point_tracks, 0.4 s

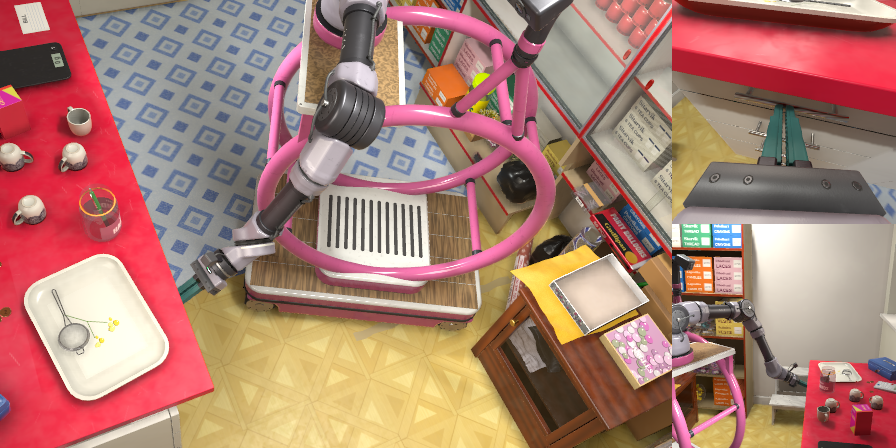R -379 185 1497, -80 60 -1, -56 -74 36, 4. Camera 1442, 17 -53 -83
0: (208.8, 273.3, 1.498)
1: (168.3, 309.8, 1.492)
2: (163.3, 301.4, 1.501)

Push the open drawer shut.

0: (220.5, 269.7, 1.506)
1: (181.8, 308.5, 1.498)
2: (173.6, 295.0, 1.512)
